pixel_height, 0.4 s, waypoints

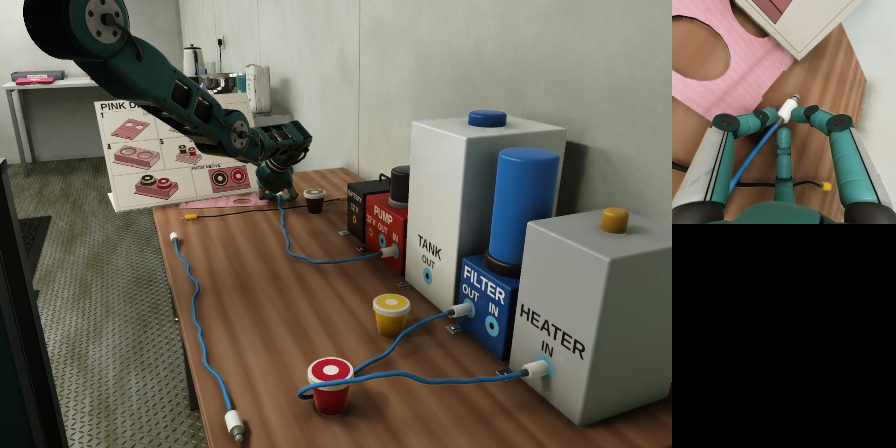R -155 430 1409, 2 68 73, 87 -37 32, 20, tips 0 -18 152, 16 9 152, -16 9 152. Base. Camera 450, 0 35 94, 100 0 0

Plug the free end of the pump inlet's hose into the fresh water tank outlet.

R279194017500500500487t500507500i494496500m506496500 B500500500
